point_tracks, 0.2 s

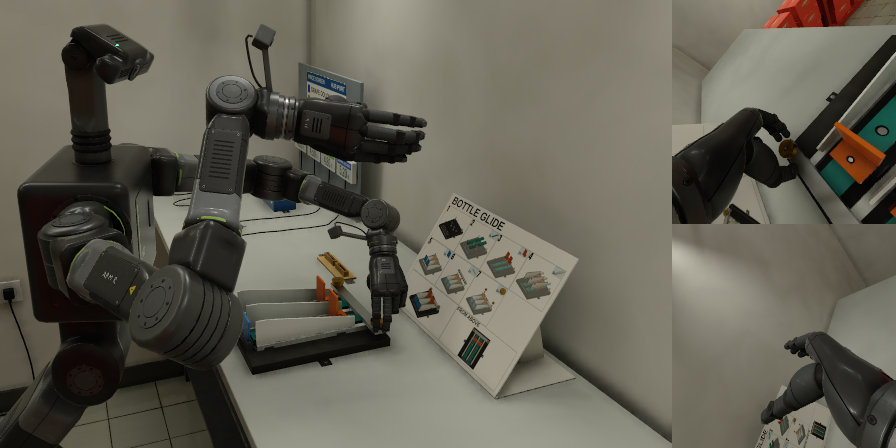R 74 -153 916, 75 -11 65, 64 35 -68, 96, tips 15 -12 123, 21 106 124, 4 106 125, -13 107 122, -28 104 102. L 89 204 1362, -2 93 36, -11 -36 93, 43, tips 14 -18 124, 24 -75 125, 6 -77 124, -10 -41 61, -22 -40 56. Base. Camera 721, 2 -94 -35
0: (322.7, 116.6, 0.838)
1: (359.8, 106.9, 0.955)
2: (416.3, 126.4, 0.876)
3: (0.015, -0.012, 0.123)
4: (0.021, 0.106, 0.124)
5: (0.004, 0.106, 0.125)
6: (-0.013, 0.107, 0.122)
7: (-0.028, 0.104, 0.102)
10: (379.6, 267.7, 1.319)
11: (374.4, 311.7, 1.391)
12: (379.5, 326.3, 1.334)
13: (0.014, -0.018, 0.124)
14: (0.024, -0.075, 0.125)
15: (0.006, -0.077, 0.124)
16: (-0.010, -0.041, 0.061)
17: (-0.022, -0.040, 0.056)
base: (0.000, 0.000, 0.000)

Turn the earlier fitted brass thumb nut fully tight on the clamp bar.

0: (322.5, 116.7, 0.838)
1: (359.6, 107.0, 0.955)
2: (416.2, 126.4, 0.876)
10: (378.6, 267.1, 1.319)
11: (369.2, 312.6, 1.386)
12: (384.0, 325.1, 1.336)
13: (0.015, -0.019, 0.124)
15: (0.006, -0.076, 0.125)
16: (-0.010, -0.041, 0.063)
17: (-0.022, -0.040, 0.058)
